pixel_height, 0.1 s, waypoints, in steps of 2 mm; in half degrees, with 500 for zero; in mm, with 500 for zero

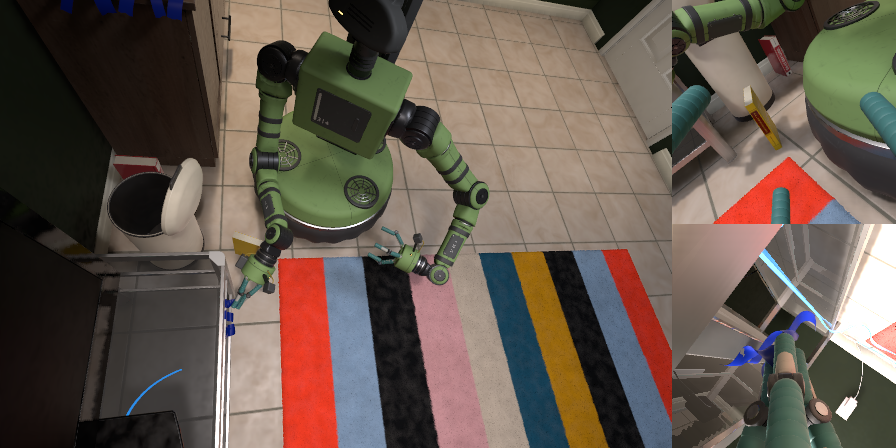R -73 1024 174, -45 46 -76, 46 85 25, 3. L 346 1007 390, -89 7 45, 44 -5 89, 102. Camera 1318, 19 90 39, 98 -21 0

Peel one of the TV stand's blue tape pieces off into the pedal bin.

R241301154496511462497 L374241155
